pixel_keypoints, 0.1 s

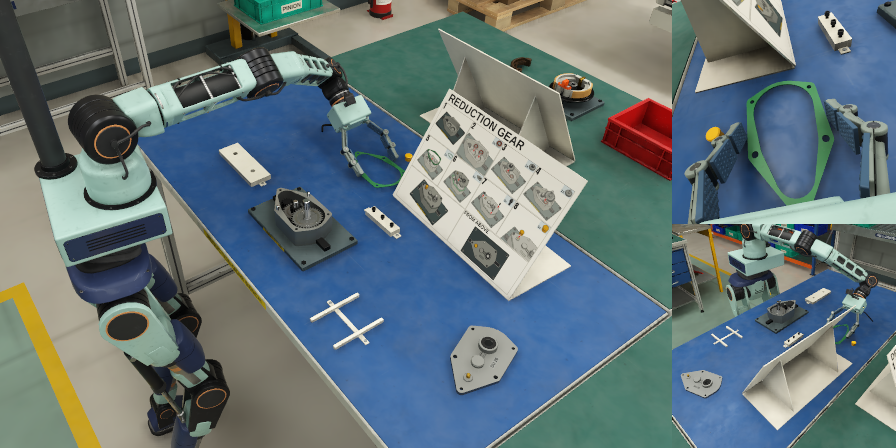R 107 -163 1719, 48 87 -10, -82 40 -42, 104. Base. Camera 1057, -1 -74 -67

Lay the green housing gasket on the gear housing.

R513337486551383485516407487 B500500500
